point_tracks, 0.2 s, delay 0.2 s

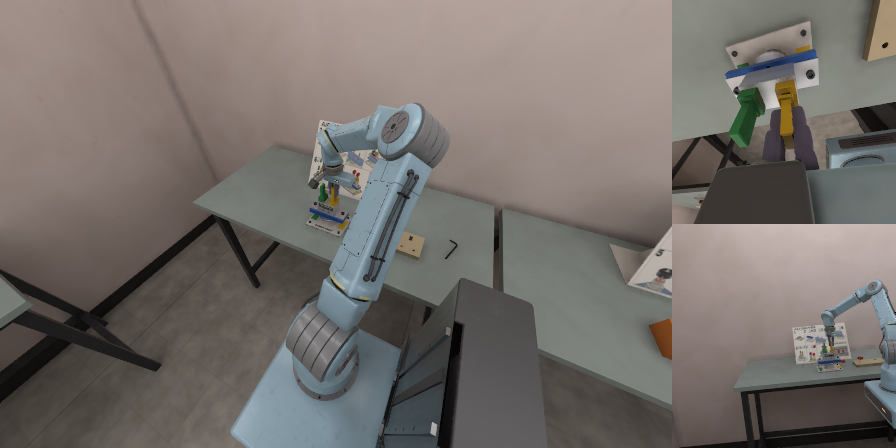R -11 -119 815, 0 68 73, 88 35 -32, 9. Camera 684, 0 -68 -73
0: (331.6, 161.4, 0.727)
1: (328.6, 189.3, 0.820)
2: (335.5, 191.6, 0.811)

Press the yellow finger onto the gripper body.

0: (331.6, 164.2, 0.734)
1: (329.7, 191.9, 0.825)
2: (334.4, 193.6, 0.819)
